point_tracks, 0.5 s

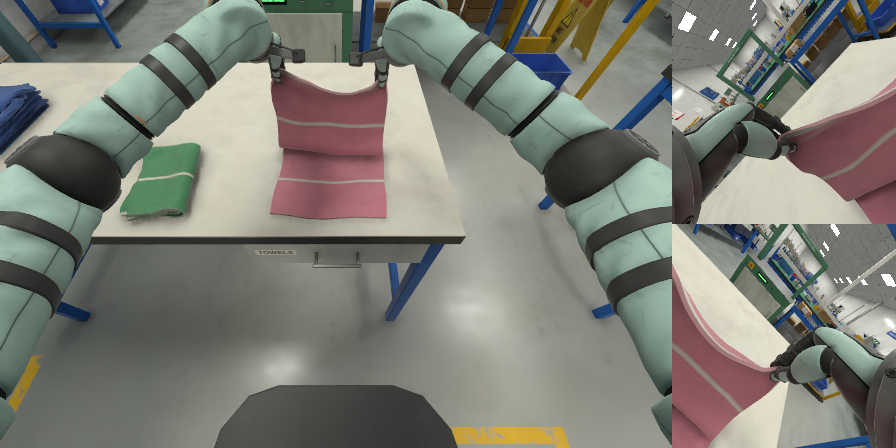R 93 -298 576, 0 35 94, 0 -94 35, 0, tips 12 32 106, 19 42 105, 4 43 106. L -121 -306 580, -1 35 94, 0 94 -35, 0, tips 14 -37 104, 20 -48 106, 4 -42 104. Base. Head 0 46. Camera 1306, 0 -55 -83
0: (391.1, 18.4, 0.464)
1: (380.2, 82.3, 0.573)
2: (379.6, 74.9, 0.580)
3: (0.012, 0.032, 0.106)
4: (0.019, 0.042, 0.105)
5: (0.004, 0.043, 0.106)
10: (263.2, 15.4, 0.467)
11: (276.4, 79.4, 0.577)
12: (277.2, 72.1, 0.583)
13: (0.014, -0.037, 0.104)
14: (0.020, -0.048, 0.106)
15: (0.004, -0.042, 0.104)
base: (0.000, 0.000, 0.000)
head: (0.000, 0.798)

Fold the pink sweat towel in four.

0: (393.5, 53.1, 0.446)
1: (381.5, 107.3, 0.560)
2: (381.1, 98.7, 0.565)
3: (0.015, 0.057, 0.096)
4: (0.016, 0.028, 0.099)
5: (0.004, 0.035, 0.102)
10: (260.2, 49.0, 0.451)
11: (275.1, 103.6, 0.565)
12: (275.6, 95.1, 0.570)
13: (0.015, -0.054, 0.097)
14: (0.017, -0.034, 0.100)
15: (0.004, -0.039, 0.102)
head: (0.000, 0.796)
